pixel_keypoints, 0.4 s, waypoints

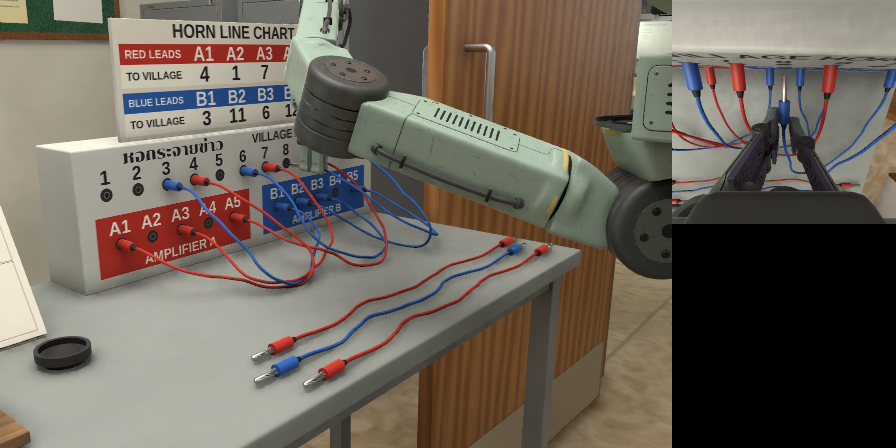R -32 -106 1133, -4 96 28, 64 -19 74, 12. Base. Camera 324, -1 -97 -25

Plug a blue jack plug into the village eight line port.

R479295504473404508481402500 B500500500
